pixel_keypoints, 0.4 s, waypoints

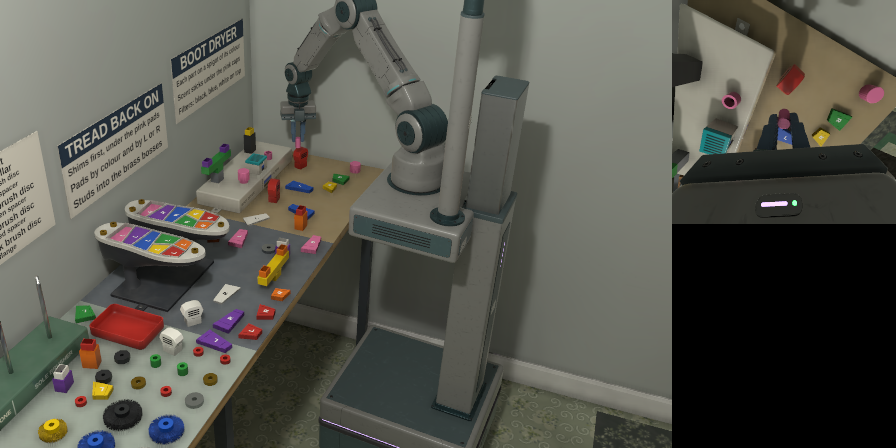R -125 -284 2457, -3 86 51, 99 -5 15, 17. Base. Camera 1174, 3 -85 -52

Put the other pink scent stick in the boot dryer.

R431312498428364499436364498 B500500500
